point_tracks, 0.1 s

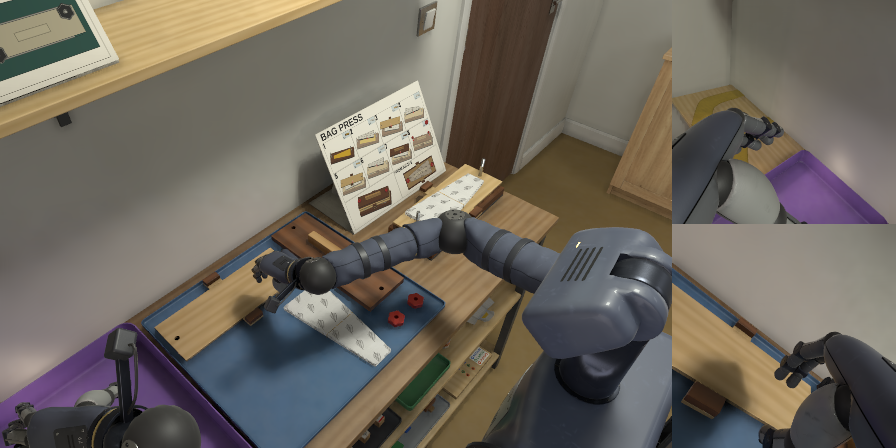R -152 144 1215, -17 53 83, -69 -67 28, 46, tips 15 16 124, 24 77 125, 6 77 125, -10 40 66, -21 39 59. L -330 221 659, -31 0 95, 93 -20 31, 96, tips 15 12 123, 21 -106 124, 4 -106 125, -13 -107 122, -28 -104 102. Camera 1029, -1 -73 -68
0: (273.5, 260.6, 1.115)
1: (279.0, 294.8, 1.206)
2: (260.4, 274.9, 1.224)
3: (0.015, 0.016, 0.124)
4: (0.024, 0.077, 0.125)
5: (0.006, 0.077, 0.125)
6: (-0.010, 0.040, 0.066)
7: (-0.021, 0.039, 0.059)
10: (54.6, 434.9, 0.545)
11: (121.7, 384.9, 0.677)
12: (21.9, 413.2, 0.641)
13: (0.015, 0.012, 0.123)
14: (0.021, -0.106, 0.124)
15: (0.004, -0.106, 0.125)
16: (-0.013, -0.107, 0.122)
17: (-0.028, -0.104, 0.102)

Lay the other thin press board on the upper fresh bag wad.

0: (260.5, 271.1, 1.105)
1: (264.3, 305.4, 1.195)
2: (245.6, 284.7, 1.212)
4: (0.024, 0.078, 0.125)
5: (0.006, 0.078, 0.125)
7: (-0.021, 0.039, 0.060)
10: (54.5, 434.7, 0.545)
11: (121.7, 384.7, 0.676)
12: (21.9, 412.9, 0.641)
